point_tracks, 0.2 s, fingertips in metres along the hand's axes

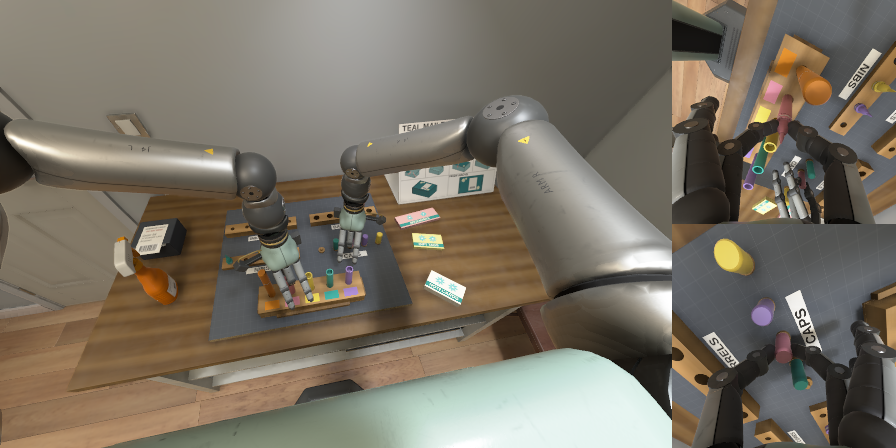R 49 49 797, -1 66 75, -18 74 -65, 13, tips 0 -17 144, 23 80 144, 0 13 146, -23 86 142. L -125 129 614, 3 68 74, -51 -62 59, 6, tips 0 12 143, 23 -79 145, 0 -12 145, -23 -87 141. Base. Camera 712, 0 -63 -78
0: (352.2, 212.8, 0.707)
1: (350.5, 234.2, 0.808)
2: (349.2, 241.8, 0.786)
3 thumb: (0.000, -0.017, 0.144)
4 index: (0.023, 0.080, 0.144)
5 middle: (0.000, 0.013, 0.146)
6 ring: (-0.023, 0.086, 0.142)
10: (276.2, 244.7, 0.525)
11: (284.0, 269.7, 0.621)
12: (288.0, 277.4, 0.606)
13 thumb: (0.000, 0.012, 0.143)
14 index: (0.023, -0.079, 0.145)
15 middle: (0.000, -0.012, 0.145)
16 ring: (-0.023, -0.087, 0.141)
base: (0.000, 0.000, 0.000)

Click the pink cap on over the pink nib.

0: (352.2, 212.6, 0.707)
1: (350.3, 235.4, 0.803)
2: (349.5, 240.1, 0.790)
3 thumb: (0.000, -0.004, 0.139)
4 index: (0.023, 0.078, 0.144)
5 middle: (0.000, -0.008, 0.136)
6 ring: (-0.023, 0.082, 0.143)
10: (275.7, 243.7, 0.521)
11: (283.9, 269.8, 0.616)
12: (287.0, 275.7, 0.604)
13 thumb: (0.000, 0.000, 0.138)
15 middle: (0.000, 0.011, 0.136)
16 ring: (-0.023, -0.089, 0.140)
